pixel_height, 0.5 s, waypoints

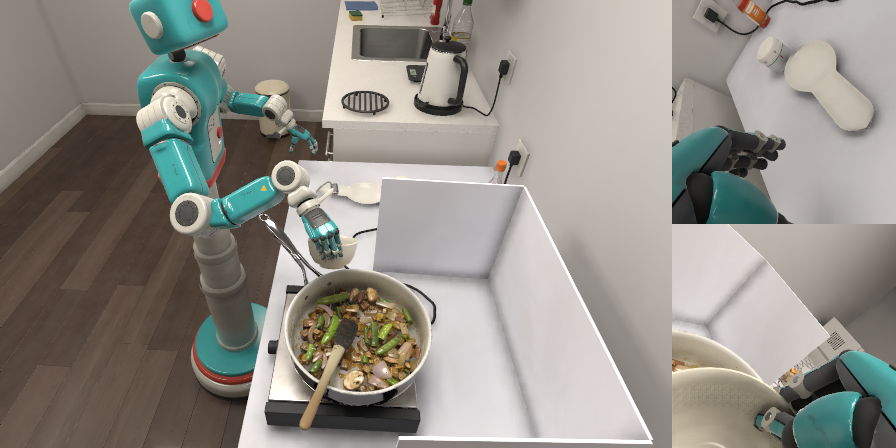R 7 540 527, 32 91 -25, 41 -37 -83, 0, tips 11 26 82, 14 33 83, 3 32 82, -7 27 80, -17 30 72. L -101 698 1136, 0 100 0, -100 0 5, 63, tips 10 8 81, 14 -69 82, 3 -70 83, -8 -70 80, -19 -69 68. Camera 813, 1 66 75, 100 -1 0

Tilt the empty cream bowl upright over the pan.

R331217254535488499500t504536471i495473480m501485489r500497498l500500500 L302150115500500500500
